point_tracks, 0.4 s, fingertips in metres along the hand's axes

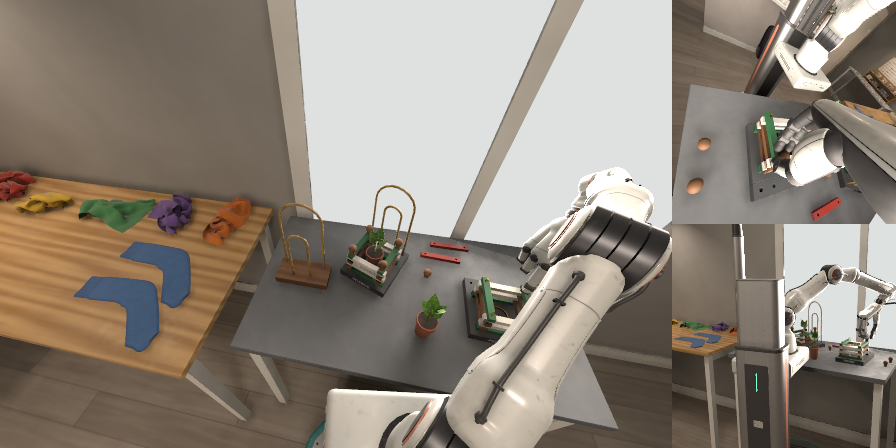R 565 169 751, -1 71 70, -76 45 -47, 16, tips 25 50 176, 33 81 176, 10 94 179, -15 61 79, -31 60 72. Base. Camera 792, 0 -71 -70
0: (560.7, 256.4, 0.667)
1: (537.8, 279.6, 0.759)
2: (532.6, 286.6, 0.743)
3 thumb: (0.025, 0.050, 0.176)
4 index: (0.033, 0.081, 0.176)
5 middle: (0.010, 0.094, 0.179)
6 ring: (-0.015, 0.061, 0.079)
7 little: (-0.031, 0.060, 0.072)
base: (0.000, 0.000, 0.000)

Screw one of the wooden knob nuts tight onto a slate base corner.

0: (559.7, 256.1, 0.668)
1: (533.7, 275.9, 0.768)
2: (535.6, 290.0, 0.735)
3 thumb: (0.022, 0.041, 0.176)
4 index: (0.033, 0.091, 0.177)
5 middle: (0.009, 0.093, 0.178)
6 ring: (-0.015, 0.058, 0.088)
7 little: (-0.030, 0.055, 0.081)
